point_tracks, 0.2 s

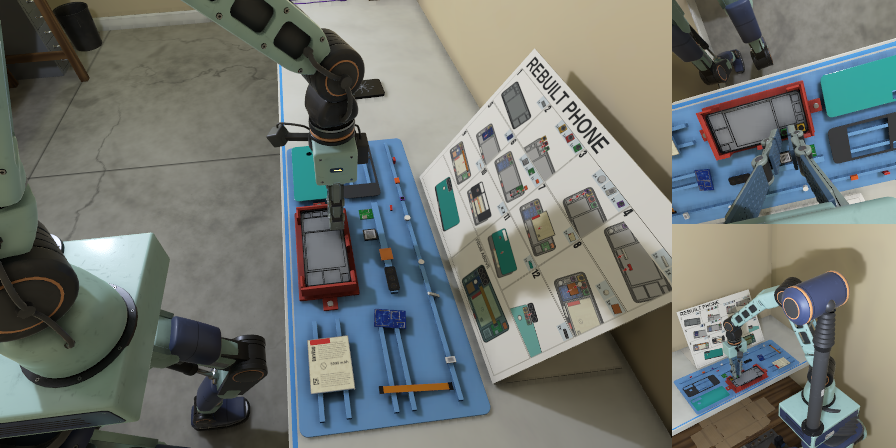R 0 -16 694, 3 63 78, -11 -77 63, 13. Camera 578, -3 -63 -78
0: (332.7, 163.3, 0.601)
1: (335.9, 221.3, 0.683)
2: (333.8, 207.1, 0.704)

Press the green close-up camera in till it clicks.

0: (331.5, 166.6, 0.602)
1: (334.4, 221.3, 0.689)
2: (333.2, 212.5, 0.701)
